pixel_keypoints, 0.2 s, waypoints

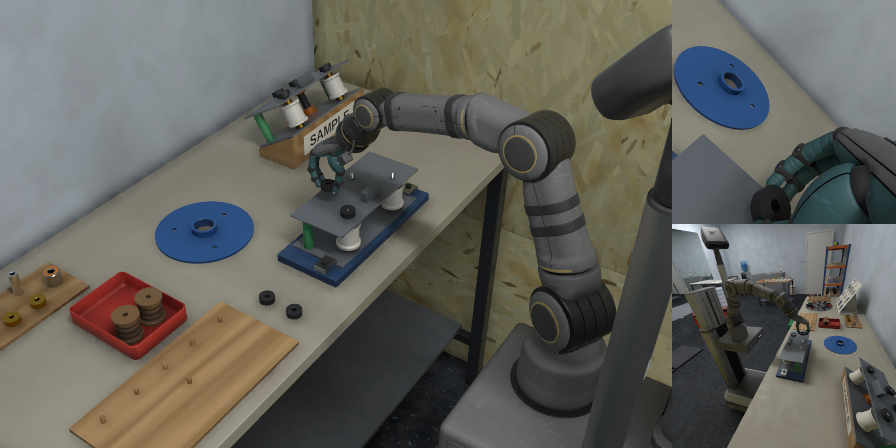R -16 -77 1539, 2 80 60, -77 -37 52, 23, tips 13 20 104, 21 55 105, 5 55 105. Base. Camera 1012, -2 -79 -61

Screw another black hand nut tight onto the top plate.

R496348517502433519490425514t501514496i499495499m500493497 B500500499
